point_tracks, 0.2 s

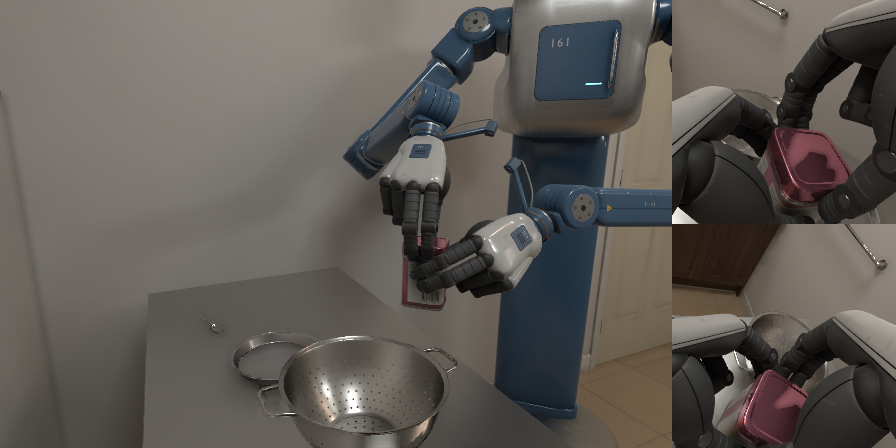R 161 37 776, 1 97 22, -39 21 -90, 74, tips 21 15 177, 34 111 178, 10 111 178, -14 61 79, -31 60 72. L 169 85 785, -77 45 44, 39 -21 90, 67, tips 22 -21 177, 33 -109 177, 10 -109 178, -14 -60 80, -31 -59 72. Camera 1324, -1 -97 -22
0: (427.1, 177.1, 0.749)
1: (429.4, 237.5, 0.819)
2: (418.6, 250.7, 0.734)
3: (0.021, 0.015, 0.177)
4: (0.034, 0.111, 0.178)
5: (0.010, 0.111, 0.178)
6: (-0.014, 0.061, 0.079)
7: (-0.031, 0.060, 0.072)
10: (489.6, 241.1, 0.732)
11: (432.5, 262.6, 0.824)
12: (422.9, 277.1, 0.746)
13: (0.022, -0.021, 0.177)
14: (0.033, -0.109, 0.177)
15: (0.010, -0.109, 0.178)
16: (-0.014, -0.060, 0.080)
17: (-0.031, -0.059, 0.072)

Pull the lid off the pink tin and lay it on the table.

0: (427.3, 169.9, 0.746)
1: (429.1, 231.8, 0.809)
2: (419.9, 242.5, 0.738)
3: (0.029, 0.073, 0.161)
4: (0.031, 0.082, 0.172)
5: (0.008, 0.082, 0.169)
6: (-0.014, 0.062, 0.079)
7: (-0.031, 0.059, 0.072)
10: (489.4, 242.0, 0.733)
11: (431.7, 264.9, 0.818)
12: (423.9, 276.8, 0.754)
13: (0.027, -0.077, 0.160)
14: (0.032, -0.086, 0.173)
15: (0.008, -0.076, 0.168)
16: (-0.014, -0.060, 0.079)
